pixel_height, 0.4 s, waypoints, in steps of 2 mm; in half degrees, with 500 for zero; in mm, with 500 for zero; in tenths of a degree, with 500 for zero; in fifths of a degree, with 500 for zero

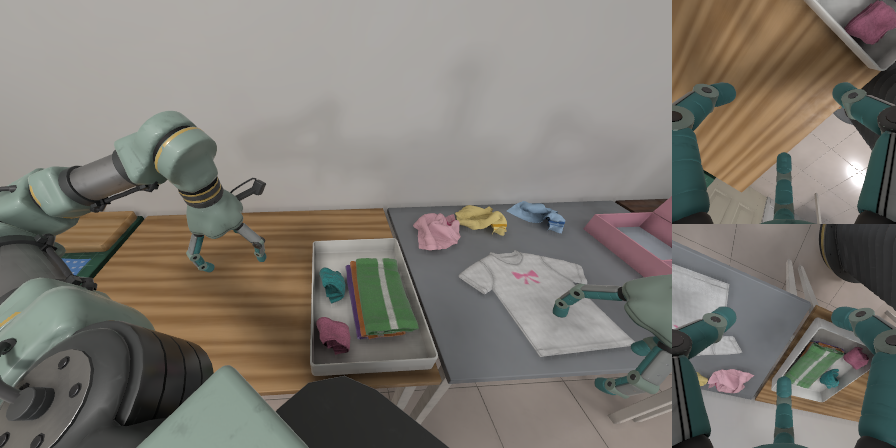R 390 370 173, -5 99 12, -100 -5 4, 99, tips 0 -58 147, 50 29 146, -50 29 147. L -208 370 371, 3 98 17, 95 3 -30, 100, tips 0 58 146, 50 -29 146, -50 -29 146. Base. Head 37 39. Camera 1440, 0 63 77, 100 0 0

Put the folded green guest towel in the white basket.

done
